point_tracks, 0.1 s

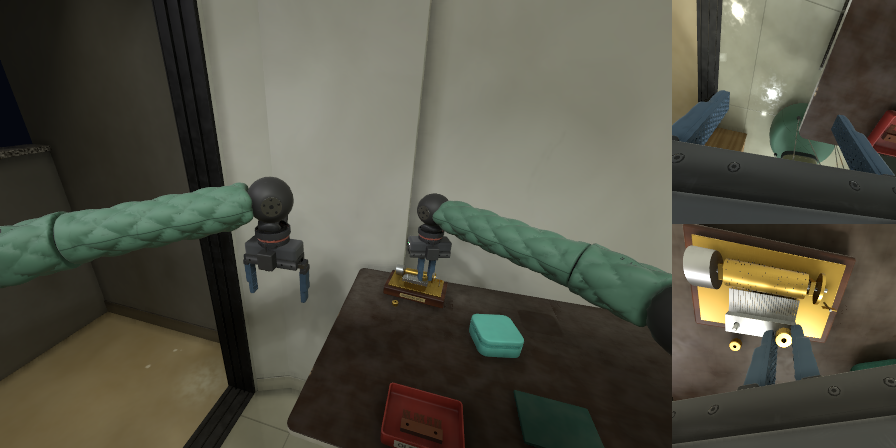R 263 153 896, 0 92 40, 100 1 -2, 17. L -125 145 660, 0 92 39, 96 11 -26, 110. Camera 1329, 0 -92 -40
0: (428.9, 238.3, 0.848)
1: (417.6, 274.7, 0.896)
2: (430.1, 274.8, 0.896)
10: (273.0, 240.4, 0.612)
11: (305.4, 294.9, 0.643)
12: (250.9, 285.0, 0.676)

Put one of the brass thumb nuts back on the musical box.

0: (428.6, 238.7, 0.849)
1: (418.7, 273.8, 0.903)
2: (428.6, 276.5, 0.890)
10: (273.0, 240.4, 0.612)
11: (305.4, 294.9, 0.643)
12: (250.9, 284.9, 0.676)
